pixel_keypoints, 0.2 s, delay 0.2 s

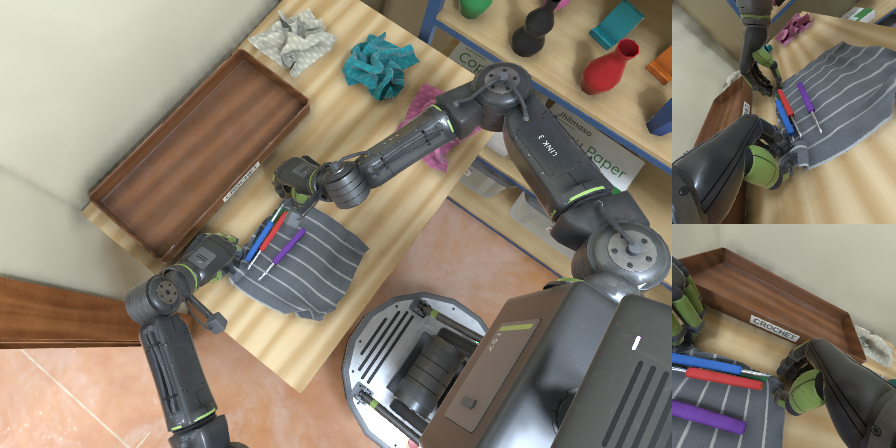R -96 -56 957, -16 38 91, -69 -71 17, 19, tips 15 30 124, 21 64 125, 4 65 125, -13 63 122, -27 65 110. L -217 82 927, 1 22 98, -52 83 -18, 12, tips 16 -36 122, 20 -61 124, 4 -64 125, -13 -63 122, -28 -65 110. Base. Camera 933, 1 -25 -97

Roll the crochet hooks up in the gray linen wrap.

R459418500458466501449452499t500505501i500494500m500494500r500494500l500495500 L376546501390565502396551500t501494499i500504499m500504500r500504500l501504500 B500500500
